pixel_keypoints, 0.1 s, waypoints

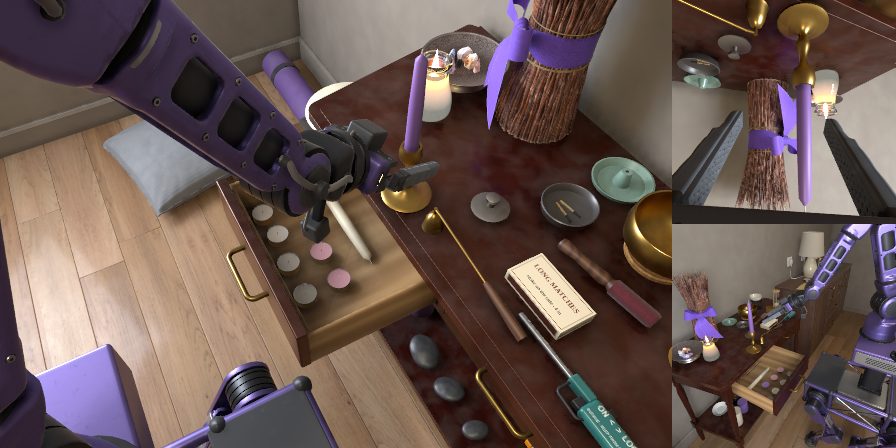R 83 -93 712, 53 -19 83, -75 -55 36, 80. Camera 1451, -3 -60 -80

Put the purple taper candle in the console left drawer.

R511419520593419511530362509
